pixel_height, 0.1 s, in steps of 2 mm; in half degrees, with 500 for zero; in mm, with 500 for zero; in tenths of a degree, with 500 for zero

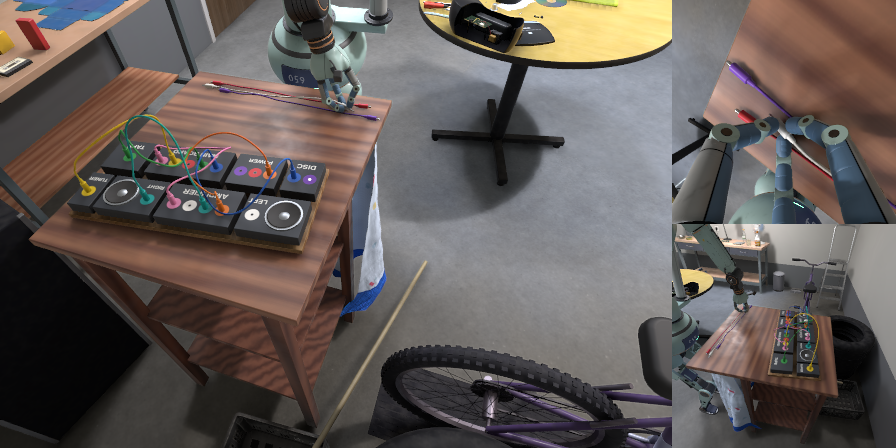R -9 587 871, 27 96 -6, -93 28 23, 11, tips 0 -15 146, 10 5 146, -12 7 146. Base. Camera 1478, -4 77 63, 100 5 0

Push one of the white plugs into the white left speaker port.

R342098453500500500489t500504498i494497496m508496497 B500500500
